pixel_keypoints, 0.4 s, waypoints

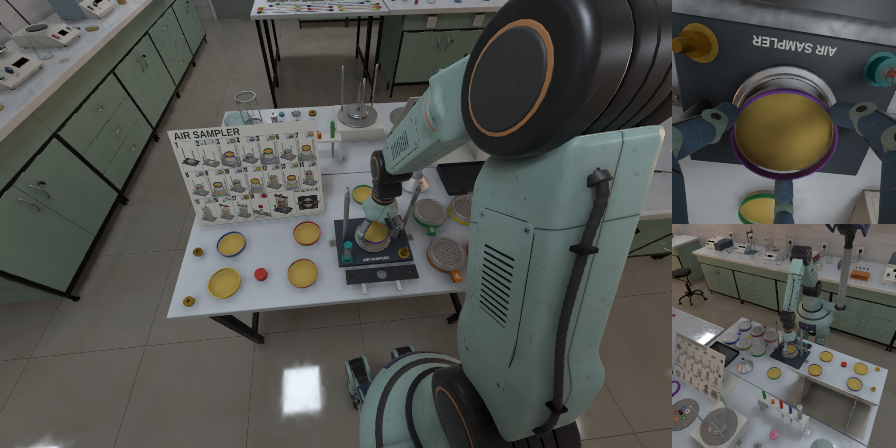R 116 15 724, -1 55 83, -96 -24 15, 83, tips 0 -49 147, 43 25 147, -44 25 147. Base. Head -12 56. Camera 679, 0 -56 -83

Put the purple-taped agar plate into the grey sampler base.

R542476528550516526522506522t500503500i496498500m504498500
